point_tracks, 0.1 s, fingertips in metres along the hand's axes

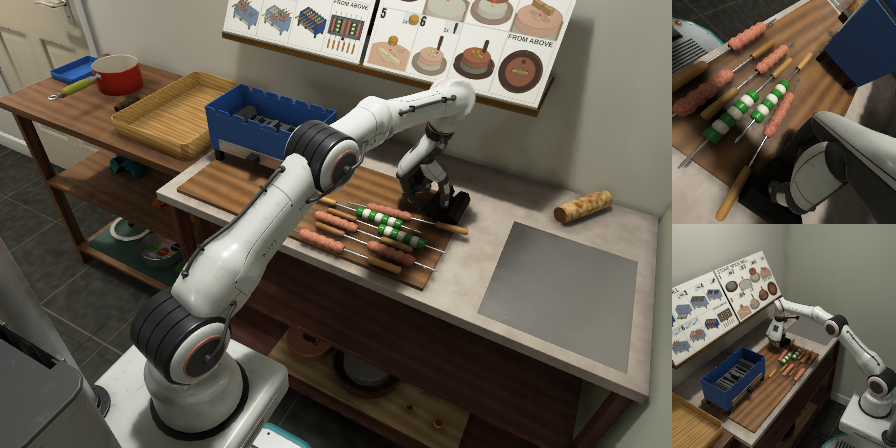R 249 -54 1243, 43 76 48, -80 8 59, 22, tips 21 36 176, 22 96 178, 9 62 106, -14 57 94, -30 56 85. Base. Camera 1678, 3 -75 -66
0: (414.8, 164.2, 1.185)
1: (438.7, 201.4, 1.231)
2: (423.9, 203.1, 1.255)
3 thumb: (0.021, 0.036, 0.176)
4 index: (0.022, 0.096, 0.178)
5 middle: (0.009, 0.062, 0.106)
6 ring: (-0.014, 0.057, 0.094)
7 little: (-0.030, 0.056, 0.085)
base: (0.000, 0.000, 0.000)

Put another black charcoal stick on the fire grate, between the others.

0: (414.9, 164.2, 1.185)
1: (438.7, 201.4, 1.231)
2: (424.2, 203.1, 1.255)
4 index: (0.021, 0.095, 0.178)
6 ring: (-0.014, 0.057, 0.093)
7 little: (-0.030, 0.056, 0.084)
